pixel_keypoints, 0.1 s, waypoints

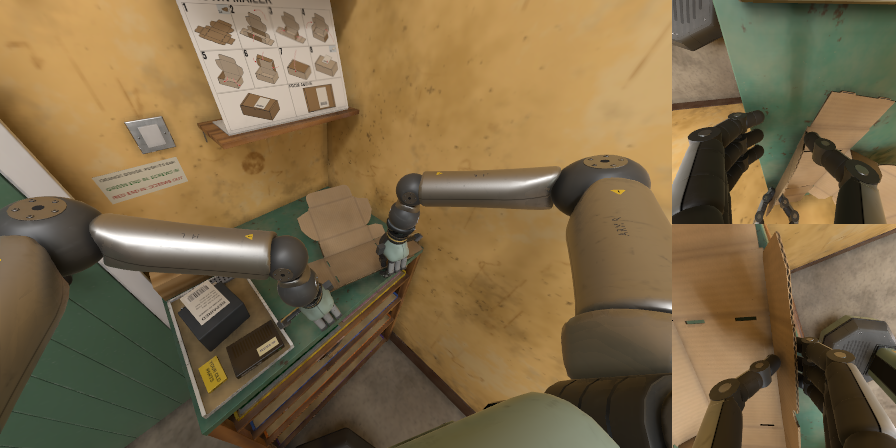R 165 140 737, -4 70 71, 44 65 -62, 6, tips 0 -13 145, 23 10 147, 0 11 147, -23 11 147. L -38 227 622, 14 48 87, -57 -68 46, 46, tips 0 32 145, 23 -31 147, 0 -31 146, -23 -31 147. Base. Head -16 41. Camera 1466, 0 -75 -66

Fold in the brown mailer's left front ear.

R557526500548558496550564504t500505500i500495500m500495500r500495500 L485615500487614497499640503t500500500i500500500m500500500r500500500 B500500500
